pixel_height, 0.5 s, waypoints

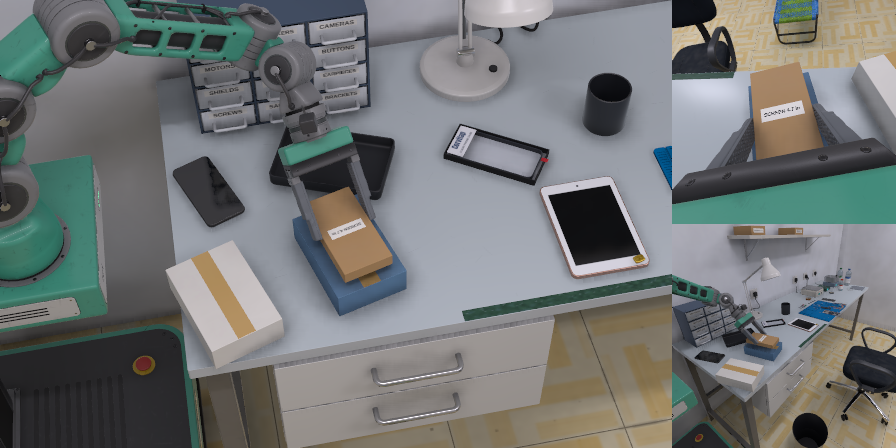R -56 1384 1129, 29 72 -63, -91 0 -42, 82. Camera 1474, -4 78 63, 100 5 0

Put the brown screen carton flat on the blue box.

R342225081500500500494
